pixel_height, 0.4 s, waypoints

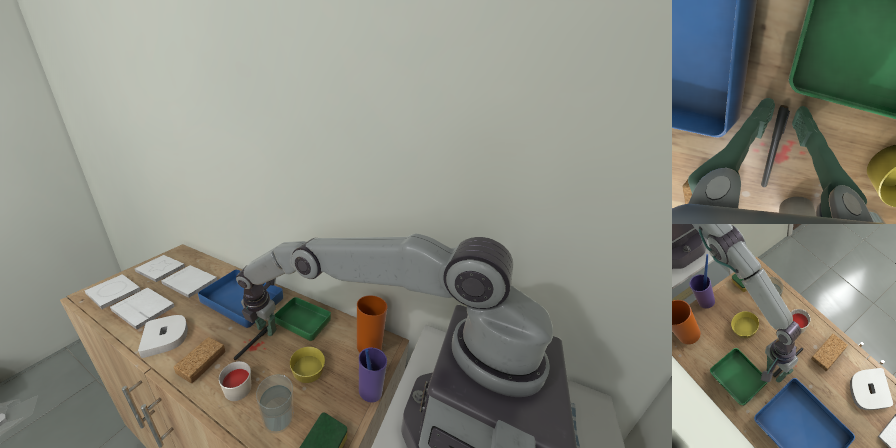R -209 642 640, 6 98 20, 85 5 -52, 25. Camera 659, 0 43 90, 100 0 0

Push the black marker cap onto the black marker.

R266324026500500499499
